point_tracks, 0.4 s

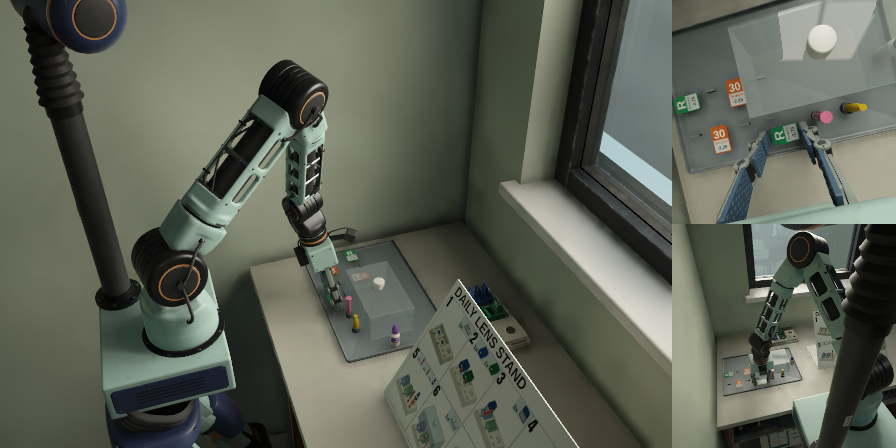R -7 167 1639, 23 76 61, 31 54 -78, 51. Base. Camera 1110, -4 -82 -58
0: (319.8, 256.6, 1.565)
1: (327.7, 284.2, 1.667)
2: (336.8, 302.7, 1.611)
base: (0.000, 0.000, 0.000)

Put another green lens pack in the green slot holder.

0: (319.8, 256.7, 1.566)
1: (328.4, 285.6, 1.662)
2: (336.1, 301.2, 1.616)
